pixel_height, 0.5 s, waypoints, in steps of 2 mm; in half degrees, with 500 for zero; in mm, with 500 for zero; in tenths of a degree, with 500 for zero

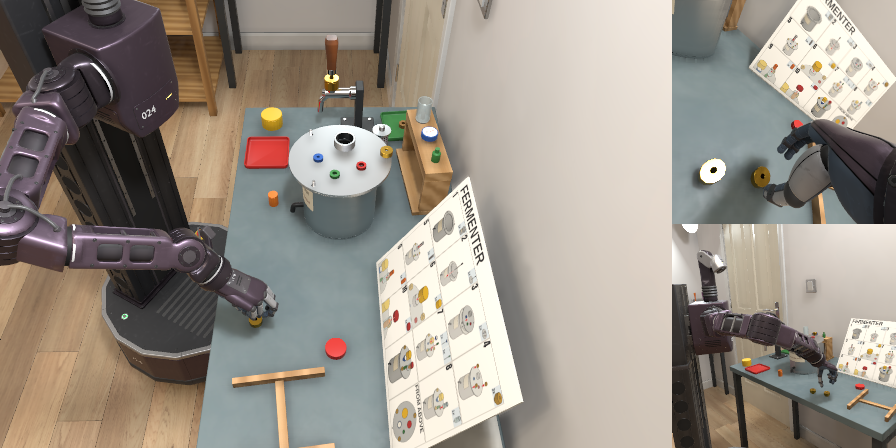R -151 912 563, 0 100 0, 99 0 -16, 40, tips 12 13 104, 20 66 105, 6 66 105, -8 34 55, -18 33 50. Base. Camera 1722, 1 76 65, 100 -1 0

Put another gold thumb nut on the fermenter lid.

R255319383500500500501t500500500i500500500m500500500r500500500l500500500 B500500500
